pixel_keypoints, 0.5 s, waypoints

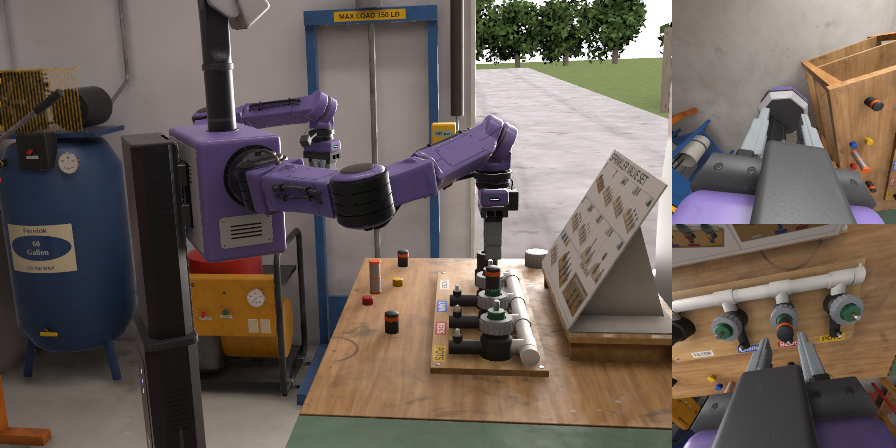R 297 49 1414, 4 97 23, -12 24 -96, 39. L -35 -108 2043, 4 97 23, 79 12 -61, 41. Base. Camera 553, -4 -97 -23

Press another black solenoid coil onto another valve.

R620420560611503555628512561 L485375500
